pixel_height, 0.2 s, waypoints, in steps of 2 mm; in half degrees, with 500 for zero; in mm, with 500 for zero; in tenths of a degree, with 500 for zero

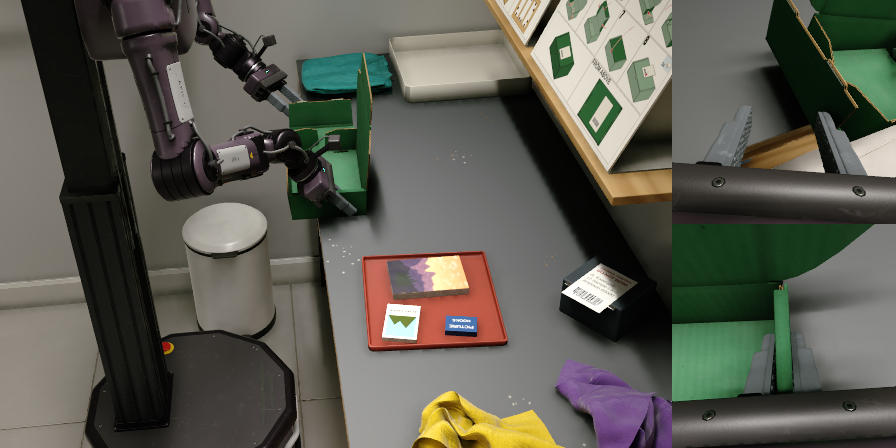R -13 1047 1554, 63 77 8, 8 4 -100, 11. L -131 981 1873, 73 54 -42, -39 -18 -90, 53. Base. Camera 1870, -2 57 82, 100 4 0

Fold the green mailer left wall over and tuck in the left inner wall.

R348210407496500498496 L319103458501491514501 B500500500
